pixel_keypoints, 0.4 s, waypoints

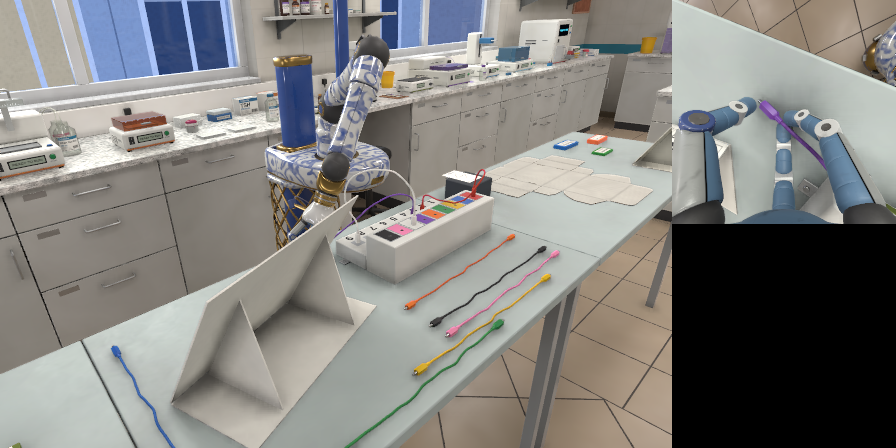R -81 84 1183, -32 93 20, 79 15 59, 24, tips 0 -44 146, 7 4 147, -7 4 147. Base. Camera 593, -4 -90 -42

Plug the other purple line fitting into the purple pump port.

R496485521467534498475543495t500500500i499500500m501500500 B500500500
